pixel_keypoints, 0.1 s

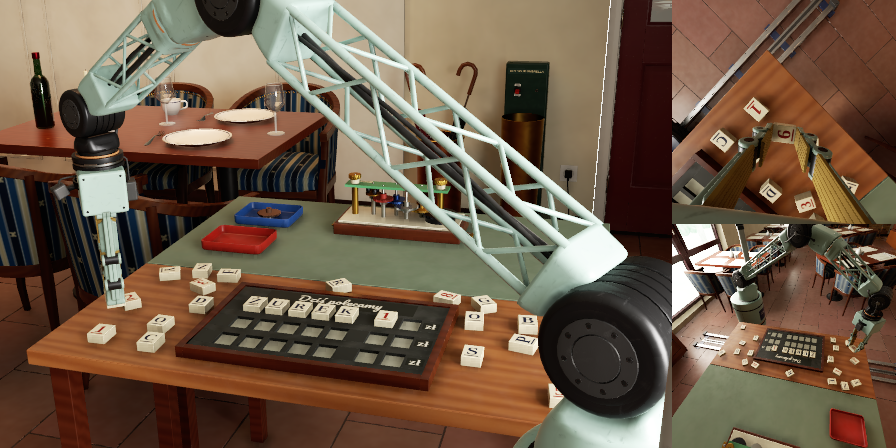R -421 118 1570, 2 94 34, -34 -32 89, 43. Base. Camera 690, -2 -94 -33

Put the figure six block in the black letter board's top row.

R303498494316595498305581489 B500500500
